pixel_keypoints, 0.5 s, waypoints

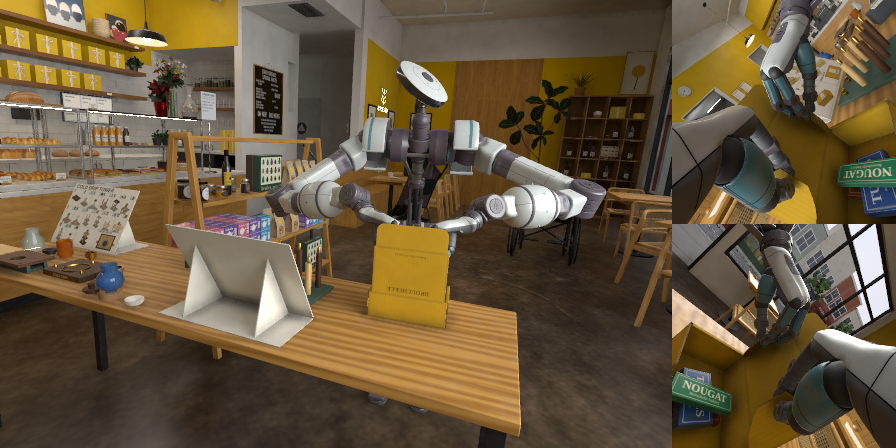R 157 100 1225, -2 95 -30, 72 -20 -67, 0, tips 21 48 153, 30 67 155, 6 67 154. L 296 117 1183, -31 92 -23, 89 36 27, 0, tips 21 -47 153, 29 -66 155, 6 -67 153. Base. Camera 530, 4 -98 -21

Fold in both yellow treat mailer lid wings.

R547489502541544512550544511t500499500i500501500m500501500 L610498500607557505598554509t500501500i500498500m500498500 B500500500
